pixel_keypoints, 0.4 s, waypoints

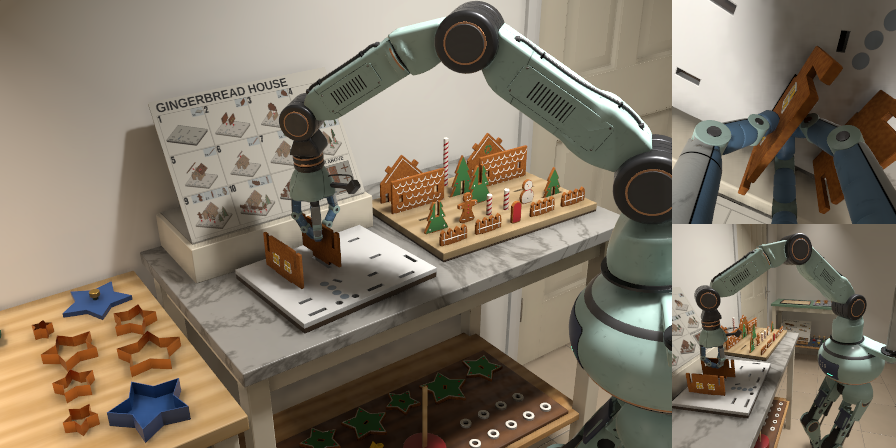R -36 19 1517, 10 87 48, -80 35 -48, 3, tips 0 -13 147, 5 5 146, -8 5 145. Camera 1628, -5 -90 -44

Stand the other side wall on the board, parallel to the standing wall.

R475439502485516502478520504t501513493i492488492m505494496
